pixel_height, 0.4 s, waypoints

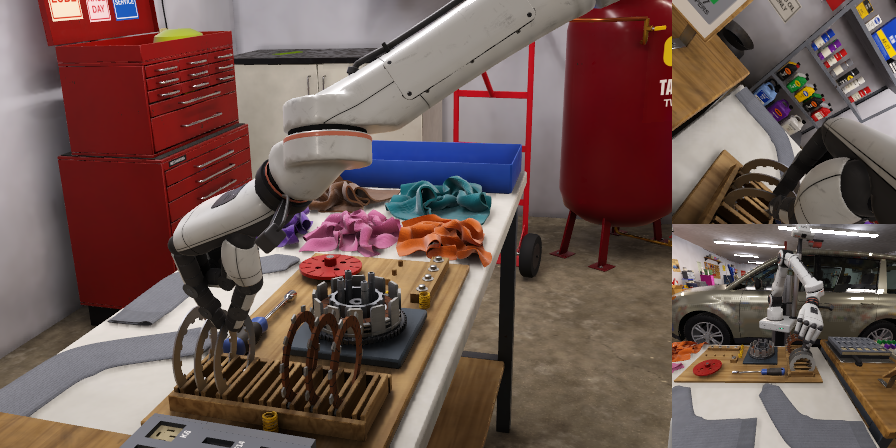R -147 379 835, 0 96 28, -93 -11 35, 0, tips 21 59 176, 23 77 178, 9 62 96, -14 57 85, -30 57 77. Base. Camera 506, -1 30 95, 100 4 0

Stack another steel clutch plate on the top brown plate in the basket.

R226269184498502499500t502518493i503483493m500500495r500501496l500502496 B500500500
